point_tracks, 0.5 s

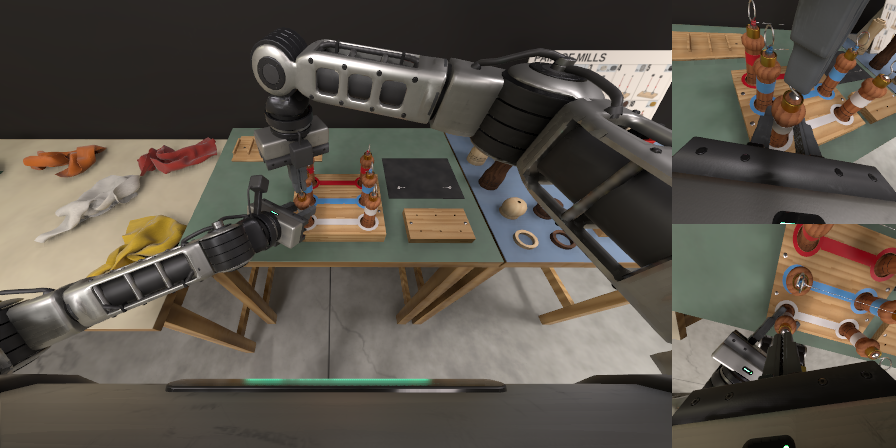R -74 -79 451, -3 59 81, 88 -37 30, 1. L -72 -37 516, 44 -35 82, 87 41 -29, 27. Base. Head 0 55. Camera 490, 0 -58 -82
0: (290.4, 128.0, 0.354)
1: (293.4, 185.3, 0.448)
2: (303.2, 181.9, 0.454)
10: (267.6, 225.7, 0.417)
11: (312.1, 210.7, 0.509)
12: (295.3, 202.9, 0.523)
base: (0.000, 0.000, 0.000)
head: (0.000, 0.959)

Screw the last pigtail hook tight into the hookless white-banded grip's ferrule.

0: (291.0, 128.2, 0.355)
1: (286.5, 184.2, 0.449)
2: (309.6, 182.1, 0.455)
10: (267.6, 226.0, 0.418)
11: (307.2, 208.7, 0.514)
12: (300.1, 205.3, 0.519)
